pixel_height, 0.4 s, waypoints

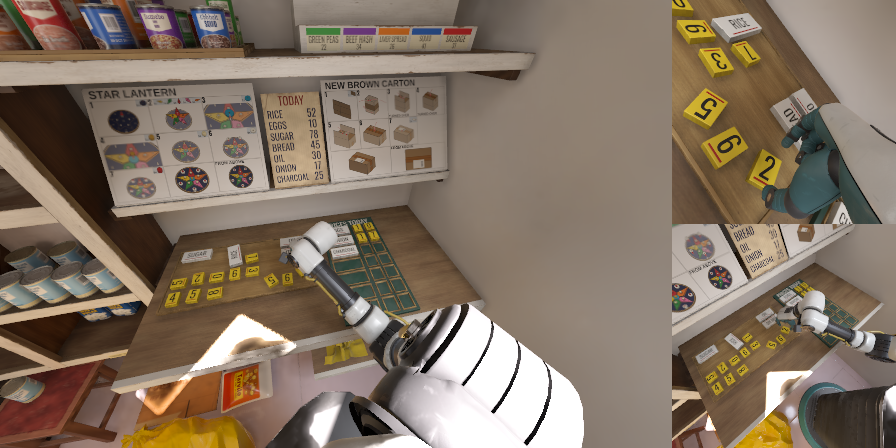R -120 602 502, -1 100 1, -62 -2 78, 31, tips 15 15 124, 15 79 125, 6 43 74, -10 40 66, -21 40 59. Base. Head -45 40. Camera 660, 0 65 76, 100 0 0

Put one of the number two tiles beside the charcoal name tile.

R301265041501501500503t500498500i500502500m500500500r500500499l500500500 B500500500
